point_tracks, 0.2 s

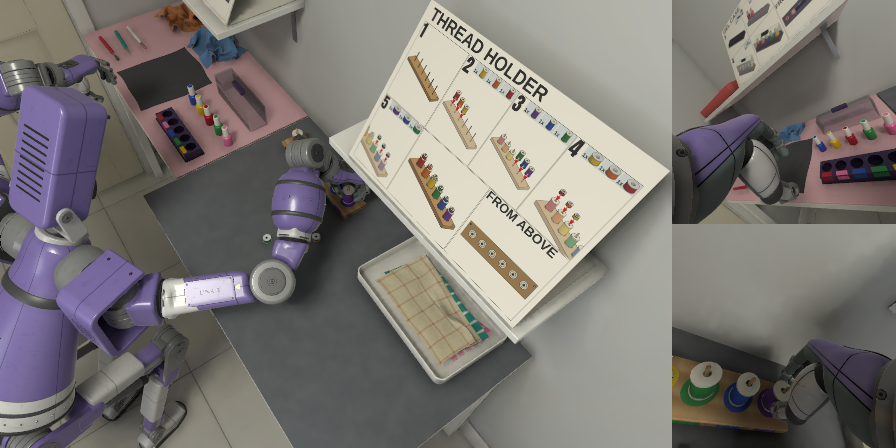R 36 -83 1297, 3 56 83, 96 -24 13, 21, tips 15 25 124, 21 63 125, 4 59 125, -13 56 121. L -598 -351 1302, 16 28 95, -44 88 -18, 40, tips 15 -19 124, 21 -74 126, 4 -74 125, -13 -74 122. Base. Camera 1081, 0 -56 -83
0: (348.5, 160.1, 1.197)
1: (341.2, 192.6, 1.294)
2: (356.5, 188.9, 1.299)
3: (0.015, 0.025, 0.124)
4: (0.021, 0.063, 0.125)
5: (0.004, 0.059, 0.125)
6: (-0.013, 0.056, 0.121)
10: (74.0, 60.7, 1.188)
11: (98.2, 97.3, 1.296)
12: (110.3, 78.1, 1.307)
13: (0.015, -0.019, 0.124)
14: (0.021, -0.074, 0.126)
15: (0.004, -0.074, 0.125)
16: (-0.013, -0.074, 0.122)
base: (0.000, 0.000, 0.000)

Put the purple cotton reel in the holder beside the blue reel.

0: (348.4, 160.9, 1.199)
1: (344.0, 192.7, 1.297)
2: (353.7, 190.3, 1.301)
3: (0.016, 0.033, 0.122)
4: (0.021, 0.057, 0.123)
5: (0.004, 0.057, 0.124)
10: (74.0, 60.7, 1.188)
11: (98.2, 97.3, 1.296)
12: (110.3, 78.2, 1.307)
13: (0.015, -0.020, 0.124)
14: (0.021, -0.073, 0.125)
